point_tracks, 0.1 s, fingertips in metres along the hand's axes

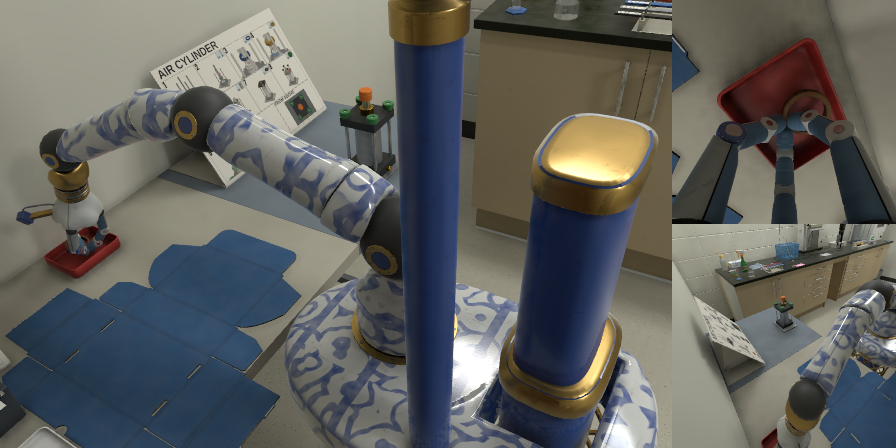R -511 48 1213, -14 70 70, 4 -70 71, 1, tips 0 -6 145, 10 6 146, -6 5 145. Base. Camera 1580, -10 -78 -61
0: (74.6, 203.6, 1.129)
1: (82.7, 250.3, 1.205)
2: (86.3, 242.7, 1.220)
3 thumb: (0.000, -0.006, 0.145)
4 index: (0.010, 0.006, 0.146)
5 middle: (-0.006, 0.005, 0.145)
base: (0.000, 0.000, 0.000)

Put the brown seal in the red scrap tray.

0: (76.4, 207.4, 1.135)
1: (84.3, 253.4, 1.211)
2: (87.6, 246.3, 1.225)
3 thumb: (0.000, 0.002, 0.141)
4 index: (-0.008, -0.004, 0.134)
5 middle: (0.007, 0.002, 0.139)
